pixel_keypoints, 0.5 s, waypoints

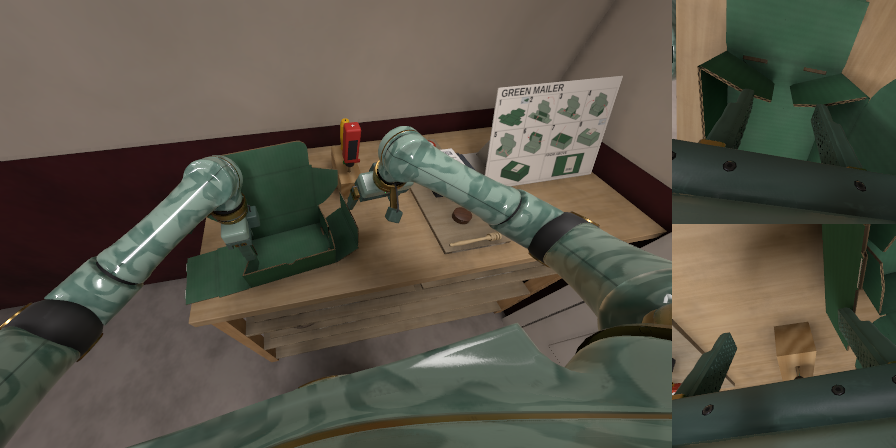R 90 -60 603, -13 28 95, -96 22 -20, 100. L -211 49 577, -1 60 80, -28 -77 57, 57. Base. Head -15 53. Camera 572, 0 -60 -80

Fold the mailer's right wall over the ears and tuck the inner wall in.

R534465525527480534484479477 L396485511411511512414554505 B500500500 E504501
